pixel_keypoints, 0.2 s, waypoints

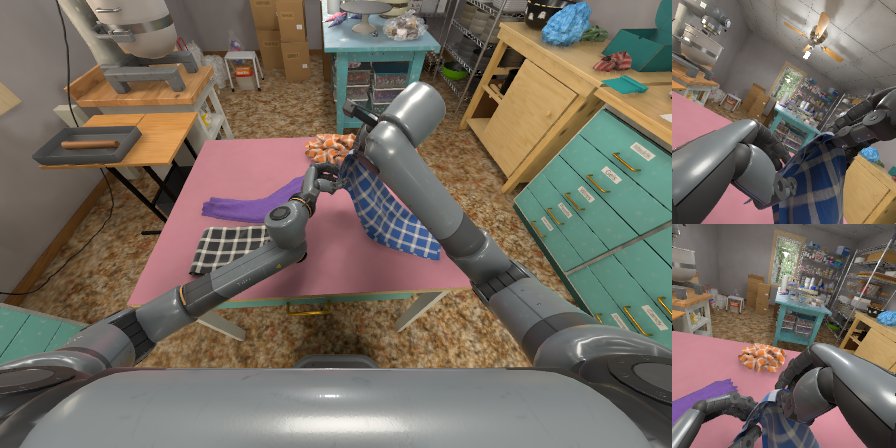R 52 -176 545, -38 40 84, 25 -83 51, 0, tips 17 45 120, 25 59 124, 6 59 124, -13 54 121. L 12 -128 603, 82 -20 53, 44 81 -39, 18, tips 17 -31 123, 25 -64 124, 6 -67 124, -14 -63 121. Base. Head 0 54. Camera 696, 0 -58 -81

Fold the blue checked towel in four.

R548331500t504523488i499483493m500491496r500500500 L463434500506434503501422497t500499500i500501500m500501501r500502500 B500500500 E500499
